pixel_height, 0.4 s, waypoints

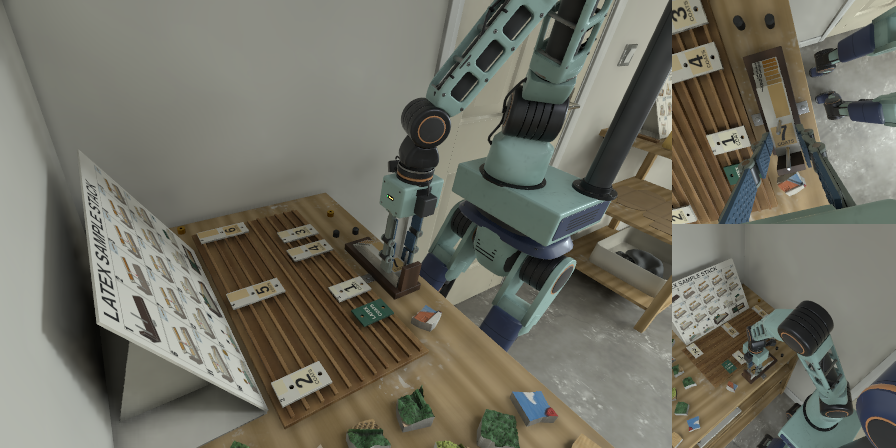R 157 470 608, 0 100 0, 86 0 52, 41. Base. Camera 533, 4 55 84, 100 -7 0

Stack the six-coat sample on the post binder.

R397257062500500500514 B500500500
